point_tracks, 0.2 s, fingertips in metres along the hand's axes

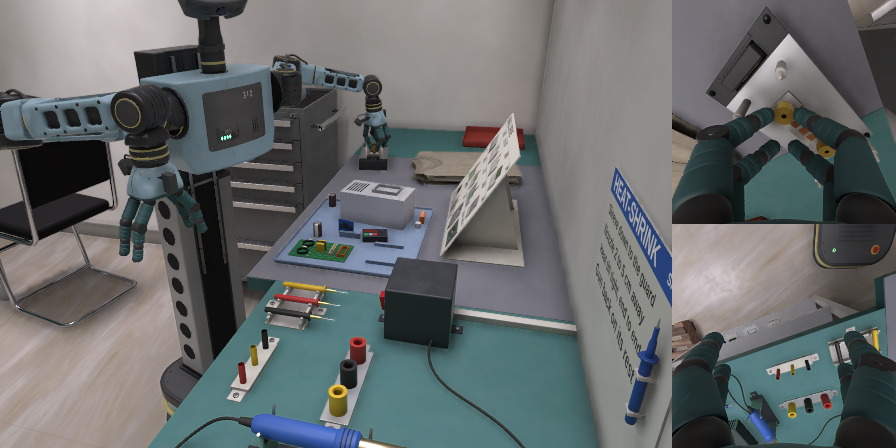R -296 22 882, 2 91 42, 60 -35 72, 112, tips 19 -66 131, 19 66 131, -19 66 131, -19 -66 131. L 154 -293 1895, 13 86 49, -61 -32 73, 17, tips 19 16 131, 19 -17 131, -19 -11 130, -19 12 130. Base. Camera 602, -2 -91 -42
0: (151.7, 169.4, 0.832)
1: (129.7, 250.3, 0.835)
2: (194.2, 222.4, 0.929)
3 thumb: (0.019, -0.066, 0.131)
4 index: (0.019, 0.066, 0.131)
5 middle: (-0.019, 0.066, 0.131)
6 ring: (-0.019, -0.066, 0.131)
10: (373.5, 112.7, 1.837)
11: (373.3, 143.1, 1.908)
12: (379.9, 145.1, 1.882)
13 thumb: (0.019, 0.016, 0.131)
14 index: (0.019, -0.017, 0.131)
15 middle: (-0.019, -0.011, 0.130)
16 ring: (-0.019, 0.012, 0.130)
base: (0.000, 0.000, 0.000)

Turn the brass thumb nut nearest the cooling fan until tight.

0: (151.9, 169.4, 0.832)
1: (129.8, 250.2, 0.835)
2: (194.4, 222.3, 0.929)
10: (373.1, 112.2, 1.834)
11: (372.7, 142.3, 1.908)
12: (380.3, 144.2, 1.882)
13 thumb: (0.019, 0.018, 0.131)
14 index: (0.019, -0.019, 0.131)
15 middle: (-0.019, -0.012, 0.129)
16 ring: (-0.019, 0.013, 0.129)
